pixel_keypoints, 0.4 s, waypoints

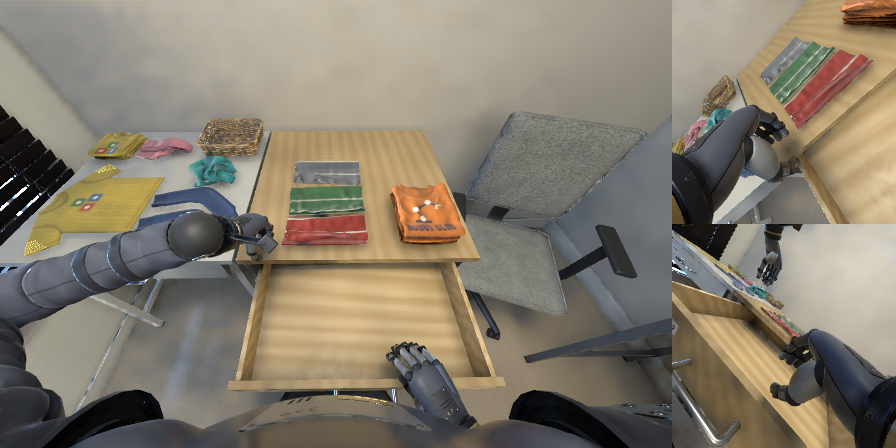R 134 311 502, -28 13 95, -40 -92 1, 39, tips 14 20 124, 21 74 125, 4 74 126, -13 75 122, -28 76 109. L -177 58 570, 1 62 79, -17 78 -61, 38, tips 15 -20 124, 21 -74 125, 4 -74 126, -12 -74 122, -27 -76 109. Base. Head 0 52. Camera 1406, 0 -61 -79

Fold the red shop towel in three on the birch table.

R560603653545626602535586631t500501500m500500500r500500500l500501500 L427468582436530567443500570t500500500i500500500m500500500r500500500l500500500 B500500500 E499500
